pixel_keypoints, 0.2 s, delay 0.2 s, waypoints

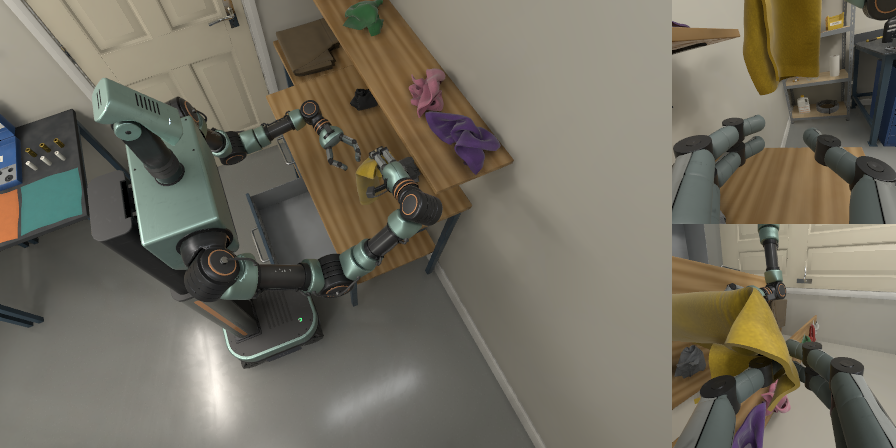R 111 -174 1024, -33 -59 73, -30 -67 -68, 0, tips 0 -8 146, 12 8 148, -12 9 147. L 50 -215 1330, 59 78 -22, -79 61 4, 36, tips 0 27 145, 12 -26 146, -12 -26 147. Base. Camera 2148, -6 -44 -90

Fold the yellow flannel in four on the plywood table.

R560432490541402491539393490t500523487i500480490m500483492 L493368498507413498520398497t500500500i500500500m500501500 B500500500
